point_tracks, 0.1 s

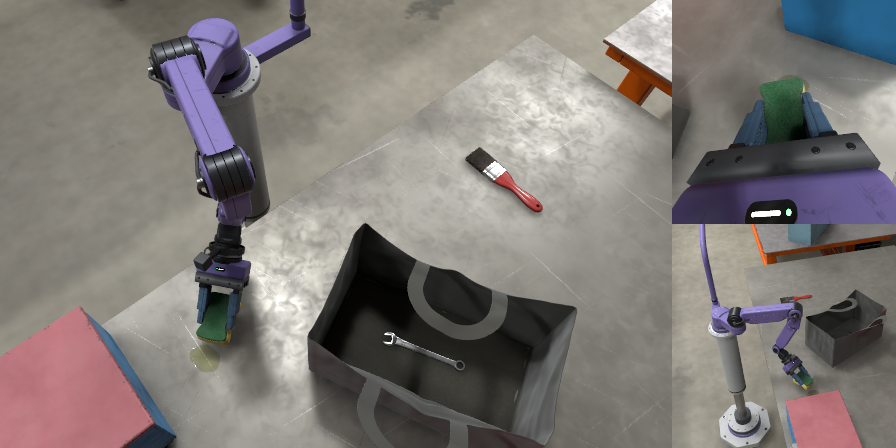R -237 189 1027, -17 98 13, -98 -18 7, 49. Camera 1045, 2 -50 -86
0: (224.2, 259.4, 1.011)
1: (232.7, 321.1, 1.025)
2: (199.2, 314.6, 1.029)

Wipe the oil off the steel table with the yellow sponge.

0: (215.7, 267.0, 1.005)
1: (223.4, 329.0, 1.017)
2: (190.6, 322.3, 1.022)
